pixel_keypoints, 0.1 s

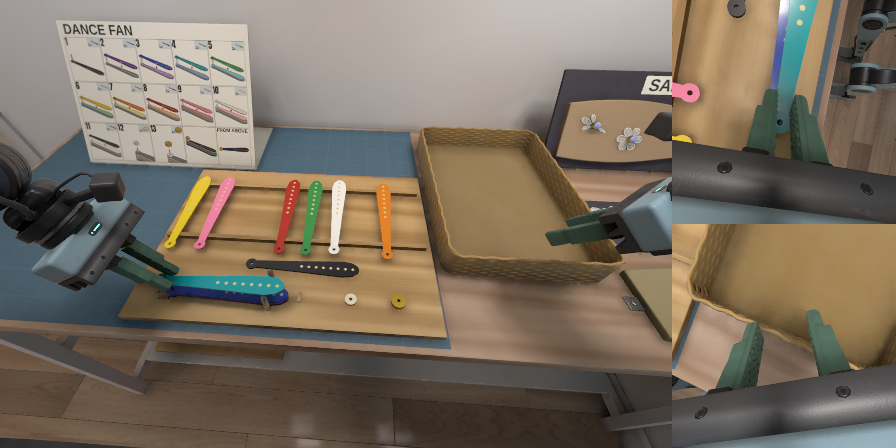R 330 9 402, -27 23 94, 86 -39 34, 39. L -247 75 408, 50 59 63, -7 76 -65, 13. Base. Camera 432, 0 -65 -76

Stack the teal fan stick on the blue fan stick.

R849471499 L245504527328587527337562518
